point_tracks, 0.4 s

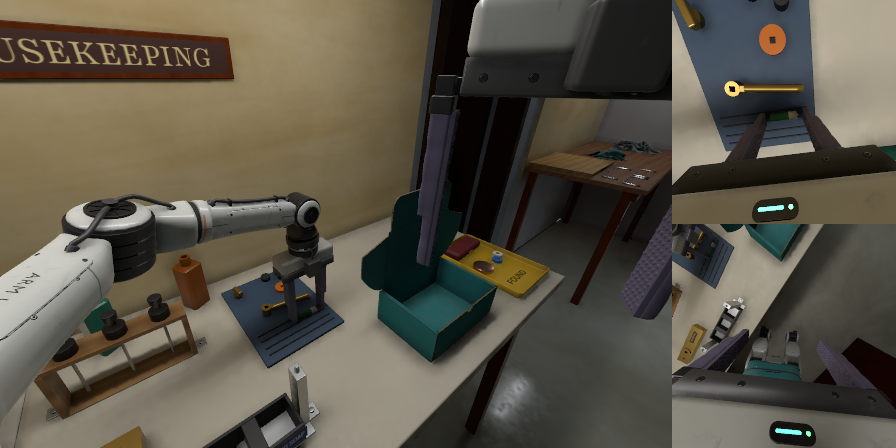R 141 33 216, 0 89 45, 90 19 -38, 128. L -70 202 684, 0 89 46, 78 -28 55, 66. Base. Camera 520, 0 -89 -45
0: (583.8, 92.0, 0.161)
1: (421.4, 244.5, 0.244)
2: (650.8, 294.9, 0.187)
10: (303.4, 266.1, 0.629)
11: (320.6, 299.4, 0.708)
12: (290.4, 315.5, 0.660)
base: (0.000, 0.000, 0.000)

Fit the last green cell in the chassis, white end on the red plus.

0: (583.6, 91.9, 0.161)
1: (421.2, 244.4, 0.244)
2: (650.6, 294.8, 0.187)
10: (303.5, 265.3, 0.628)
11: (317.1, 300.7, 0.701)
12: (294.2, 312.8, 0.665)
